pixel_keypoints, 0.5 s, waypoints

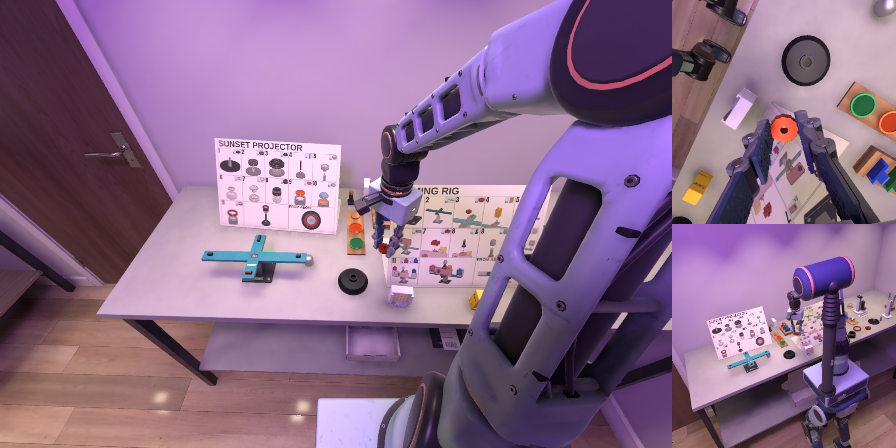R 122 53 666, 1 70 72, -69 -52 51, 28. Base. Head 0 46. Camera 695, 0 -70 -72

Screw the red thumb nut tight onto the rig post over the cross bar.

R484479496490532513482530481 B500500500
